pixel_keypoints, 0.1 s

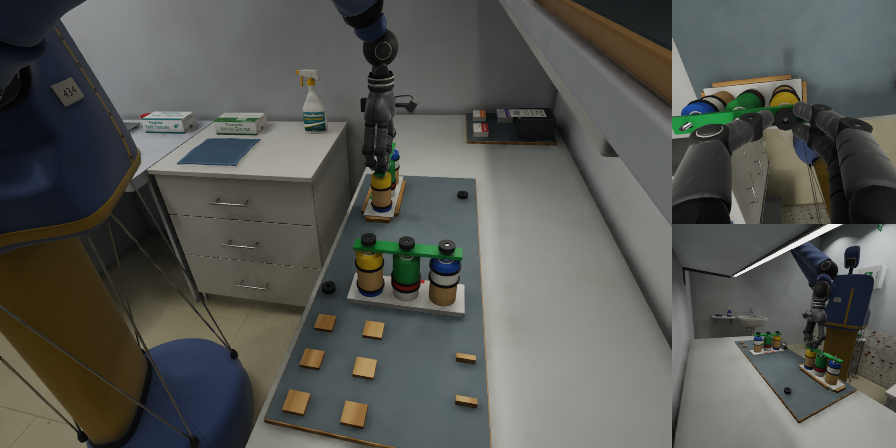R 117 -163 994, 8 83 55, -41 53 -74, 24, tips 0 -25 176, 15 21 178, -15 22 178. Camera 600, -8 -82 -56

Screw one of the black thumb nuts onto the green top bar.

R543334500543399499545407502t500500500i500499500m500500500
